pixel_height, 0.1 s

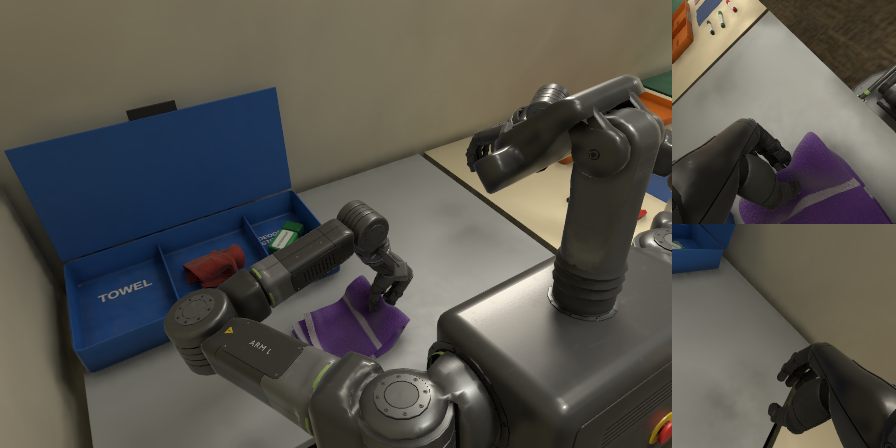R 337 614 936, 0 100 0, -64 0 77, 30, tips 15 24 124, 21 69 125, 4 70 125, -12 70 121, -27 72 109. L 78 722 618, -24 96 -14, -83 -28 -48, 14, tips 15 -22 125, 22 -51 126, 4 -51 126, -13 -49 122, -28 -49 110. Base. Camera 777, -2 64 77, 100 3 0

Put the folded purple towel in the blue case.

R482169162500500500499t500500500i500499500m500501500r500500500l500500500 L380296081500500500486t501479495i499510497m501507497r500502499l500500500 B500500500
